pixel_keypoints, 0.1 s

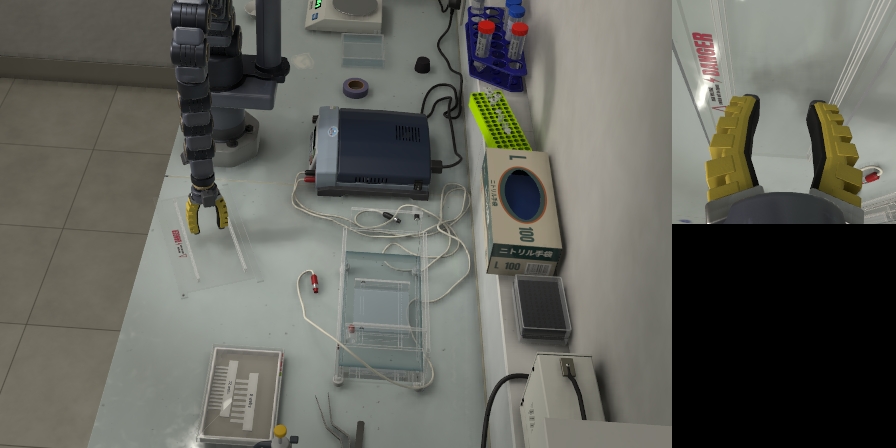R -253 -3 1782, 0 80 60, 94 -20 26, 37. Camera 2105, 4 -71 -70

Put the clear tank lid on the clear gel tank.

R367430509360509509385501508
